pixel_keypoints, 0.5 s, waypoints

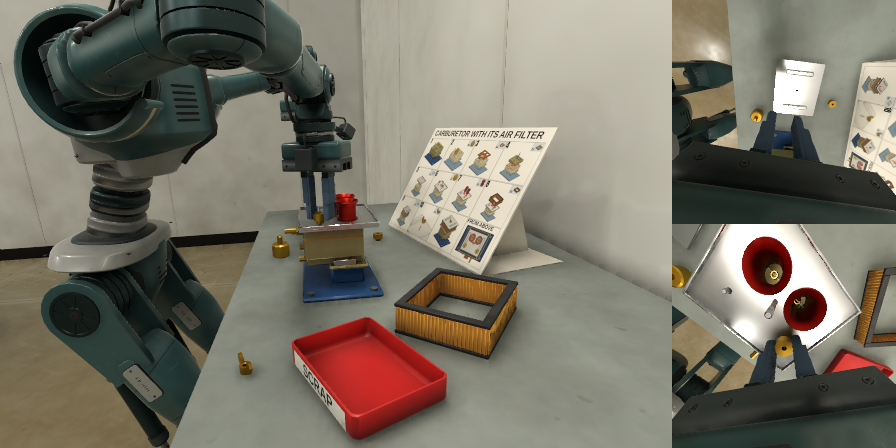R -28 -21 681, 5 97 25, 89 7 -44, 22. L -70 -181 964, 6 97 25, 100 -4 -5, 22. Base. Camera 295, -5 -97 -25

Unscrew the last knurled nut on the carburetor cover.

R478377500485476526481487472 L467313500
